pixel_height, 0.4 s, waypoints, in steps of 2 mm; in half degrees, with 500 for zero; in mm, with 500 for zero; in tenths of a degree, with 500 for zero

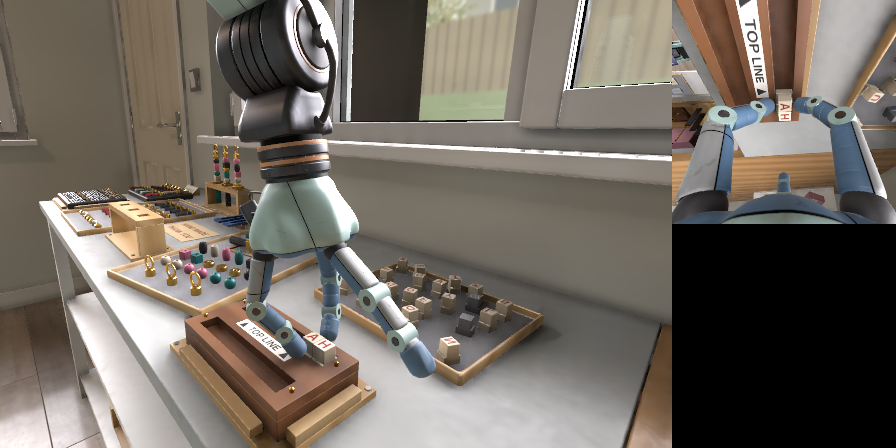R -11 186 293, 15 99 -7, 97 -13 22, 88, tips 0 -21 147, 19 11 148, -97 56 127. Base. Camera 1003, 1 25 97, 100 -2 0

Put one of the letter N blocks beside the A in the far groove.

R335313420502508502501t500500500i500500500m500500500 B500500500
